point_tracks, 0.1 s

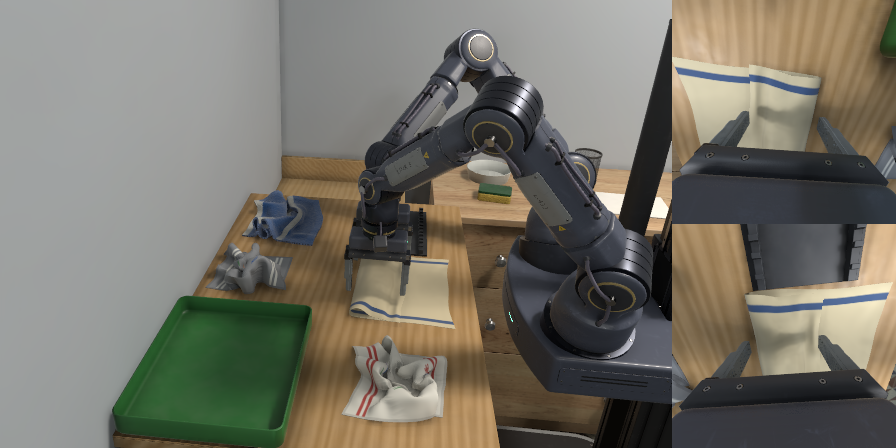R 99 70 1339, -2 89 45, 99 8 -11, 98. L 81 125 1231, -2 89 45, -99 -8 11, 98. Base. Camera 706, 2 -89 -46
0: (382.7, 205.5, 1.285)
1: (353.2, 252.5, 1.346)
2: (406.5, 257.0, 1.333)
10: (378.0, 232.3, 1.177)
11: (345.9, 282.2, 1.238)
12: (404.2, 287.5, 1.224)
base: (0.000, 0.000, 0.000)

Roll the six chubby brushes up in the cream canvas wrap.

0: (382.1, 210.9, 1.291)
1: (352.6, 257.4, 1.352)
2: (405.7, 262.0, 1.339)
10: (377.2, 238.1, 1.183)
11: (345.2, 287.4, 1.244)
12: (403.3, 292.8, 1.230)
